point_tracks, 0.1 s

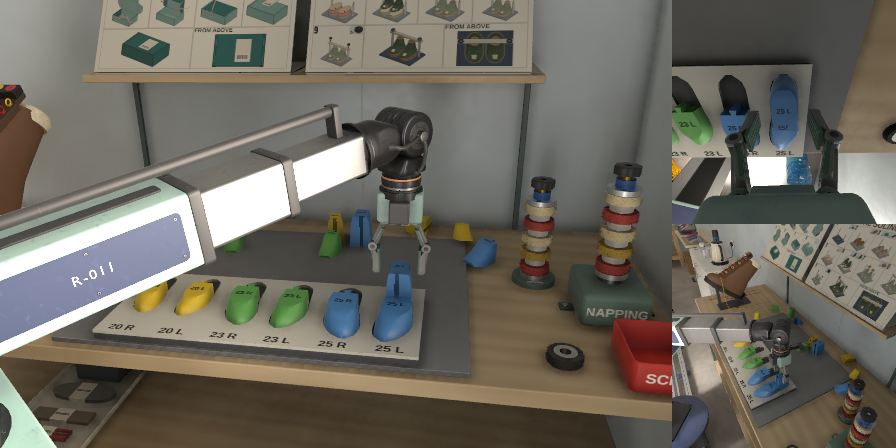R 106 69 1001, 2 93 37, 99 4 -16, 62. Base. Camera 532, -2 -93 -37
0: (399.8, 196.4, 0.956)
1: (374.0, 262.4, 1.007)
2: (422.6, 265.1, 0.994)
base: (0.000, 0.000, 0.000)

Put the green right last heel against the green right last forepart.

0: (386.8, 181.8, 0.967)
1: (361.6, 247.9, 1.017)
2: (409.6, 250.0, 1.006)
